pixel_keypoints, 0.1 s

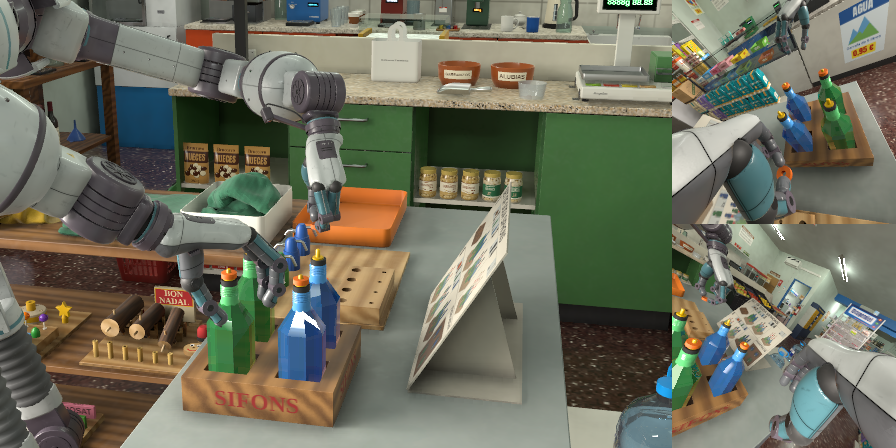R -131 108 1216, 29 86 42, 87 -42 25, 49, tips 22 23 153, 30 93 154, 6 93 154. L -30 4 1636, -4 91 41, -28 -40 87, 7, tips 24 -38 133, 26 -76 136, 9 -56 79. Camera 743, 1 -95 -32

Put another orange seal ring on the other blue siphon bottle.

R375503500381632499428597500t500500500i500500500m500500500 L486400465482491465485498468t500495498i501506497m500500500
